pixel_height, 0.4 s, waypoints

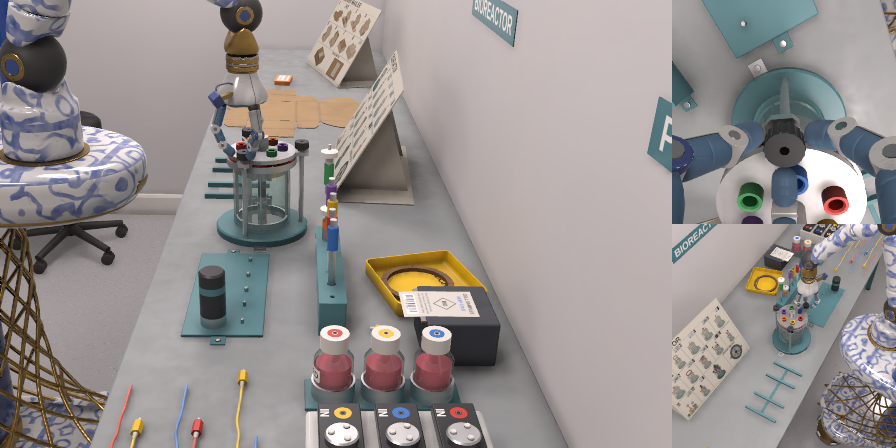R -159 470 1378, 0 100 0, -58 0 82, 31, tips 0 -23 146, 20 12 147, -20 12 147. Base. Camera 668, 1 41 91, 100 -3 0

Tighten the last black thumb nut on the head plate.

R243148199501402500499t500501500i500501500m501500500 B500500500
